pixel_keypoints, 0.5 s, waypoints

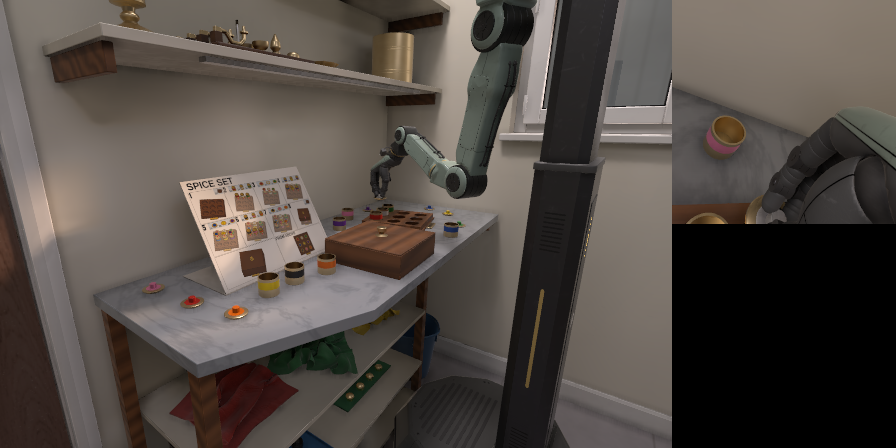R 183 -129 1485, 0 97 25, -50 -22 84, 6, tips 19 41 149, 31 65 150, 8 67 150, -13 52 68. Base. Camera 402, 0 -96 -27

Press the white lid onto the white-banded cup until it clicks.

R547416522547460526545458519t501511497i499496499m499493497r500499500 B501500500
